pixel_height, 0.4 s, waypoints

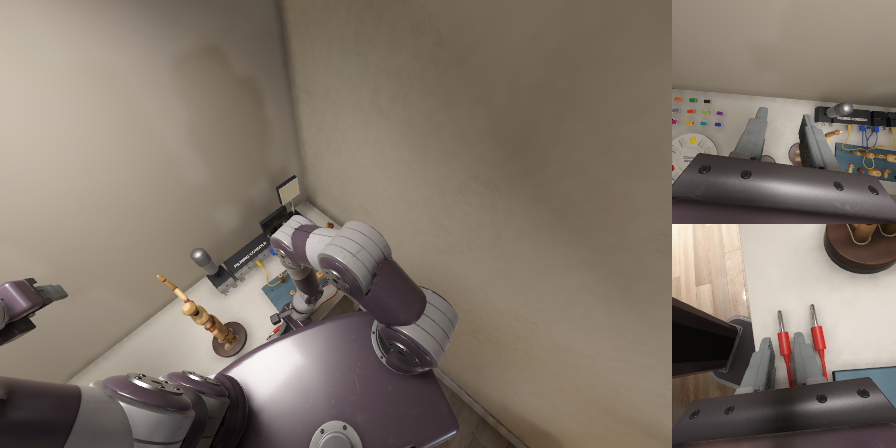R -166 902 175, -41 82 -41, -72 0 70, 26. L -526 446 144, -39 82 43, 74 0 67, 40. Base. Camera 923, 0 82 58, 100 0 0

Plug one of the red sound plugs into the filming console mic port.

R286336013500500500500 L039301477 B500500500
